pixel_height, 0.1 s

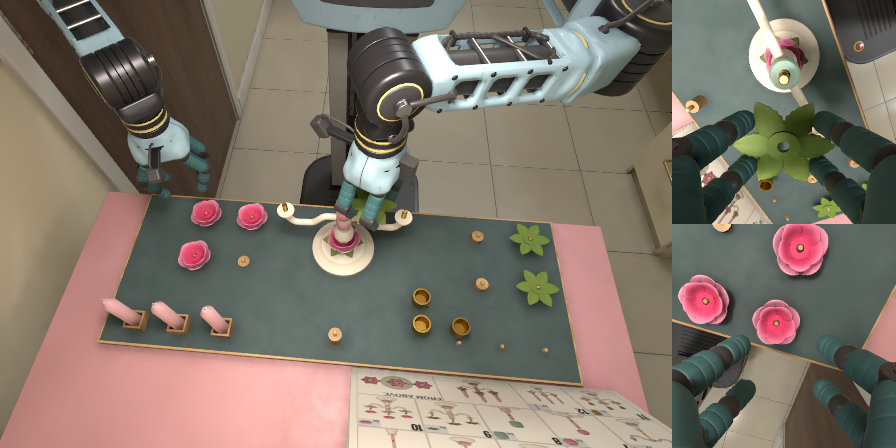R -267 566 399, 1 100 -3, -97 1 -23, 44, tips 19 -30 131, 19 30 131, -19 30 131, -19 -30 131. L 48 487 305, 0 100 0, 53 0 85, 38, tips 19 27 131, 19 -27 131, -19 -28 131, -19 27 131. Base. Camera 696, -1 87 48, 100 1 0

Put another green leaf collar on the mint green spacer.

R167181123504497502500i500500500m500500500r500500500 L370202208500500500485t500499500i500503499m500503499r500497500 B500500500
